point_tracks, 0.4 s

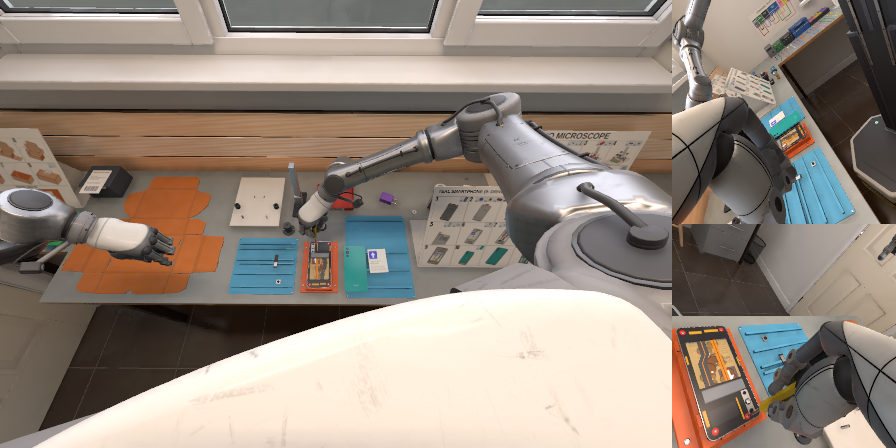R -71 24 810, -5 48 87, -80 50 -33, 4, tips 17 38 134, 26 58 135, 8 59 135, -11 38 70. L -407 89 590, 17 49 85, -99 8 15, 0, tips 23 -48 87, 19 -52 135, 6 -47 80, -11 -44 71. Base. Head -18 60. Camera 829, 0 -50 -87
0: (312.3, 211.1, 0.705)
1: (316.4, 228.4, 0.814)
2: (310.2, 232.2, 0.806)
3: (0.017, 0.038, 0.134)
4: (0.026, 0.058, 0.135)
5: (0.008, 0.059, 0.135)
6: (-0.011, 0.038, 0.070)
10: (118.5, 238.0, 0.488)
11: (160.9, 260.4, 0.592)
12: (168.3, 259.9, 0.589)
13: (0.023, -0.048, 0.087)
14: (0.019, -0.052, 0.135)
15: (0.006, -0.047, 0.080)
16: (-0.011, -0.044, 0.071)
base: (0.000, 0.000, 0.000)
head: (-0.315, 1.046)

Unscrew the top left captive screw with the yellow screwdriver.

0: (310.9, 210.4, 0.708)
1: (313.7, 228.2, 0.816)
2: (312.5, 233.5, 0.806)
3: (0.020, 0.055, 0.128)
4: (0.024, 0.050, 0.132)
5: (0.006, 0.048, 0.130)
10: (118.7, 237.8, 0.488)
11: (161.1, 260.3, 0.592)
12: (168.5, 259.7, 0.589)
14: (0.018, -0.052, 0.135)
head: (-0.313, 1.046)
